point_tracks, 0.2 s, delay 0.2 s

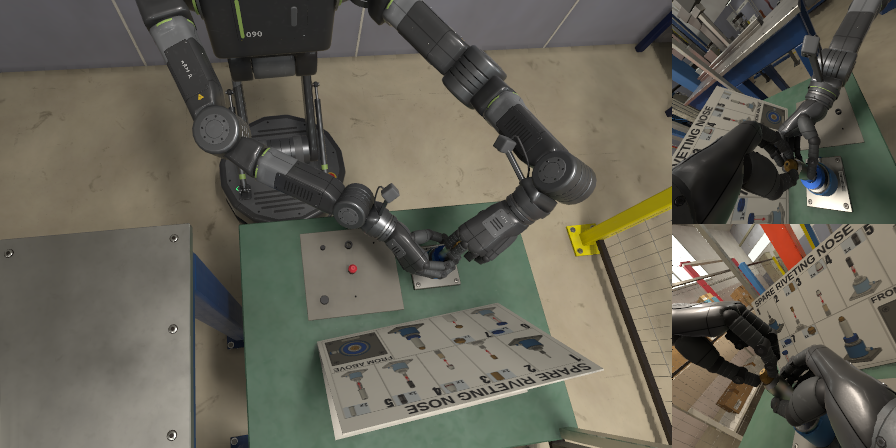R 235 56 832, 93 0 37, 13 93 -34, 19, tips 15 28 124, 21 61 124, 4 63 124, -13 63 122, -28 64 109. L 239 39 787, -9 37 93, 83 -48 27, 14, tips 20 -31 124, 24 -62 125, 4 -59 125, -10 -40 58, -22 -40 53. Base. Camera 911, 7 -35 -93
0: (399.2, 252.0, 0.788)
1: (448.5, 241.4, 0.839)
2: (453.0, 259.8, 0.826)
3: (0.015, 0.028, 0.124)
4: (0.021, 0.061, 0.124)
5: (0.004, 0.063, 0.124)
6: (-0.013, 0.063, 0.122)
7: (-0.028, 0.064, 0.109)
10: (485.9, 219.9, 0.676)
11: (465.7, 239.0, 0.792)
12: (452.3, 247.8, 0.783)
13: (0.020, -0.031, 0.124)
14: (0.024, -0.062, 0.125)
15: (0.004, -0.059, 0.125)
16: (-0.010, -0.040, 0.058)
17: (-0.022, -0.040, 0.053)
base: (0.000, 0.000, 0.000)

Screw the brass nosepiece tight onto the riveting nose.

0: (398.4, 252.1, 0.788)
1: (448.6, 244.6, 0.836)
2: (451.4, 256.3, 0.827)
3: (0.016, 0.054, 0.115)
4: (0.020, 0.051, 0.121)
5: (0.005, 0.054, 0.120)
6: (-0.012, 0.060, 0.121)
7: (-0.027, 0.062, 0.108)
10: (485.7, 219.8, 0.676)
11: (467.1, 237.9, 0.793)
12: (450.8, 248.6, 0.782)
13: (0.018, -0.029, 0.124)
14: (0.024, -0.065, 0.125)
15: (0.005, -0.065, 0.125)
16: (-0.010, -0.040, 0.060)
17: (-0.022, -0.040, 0.055)
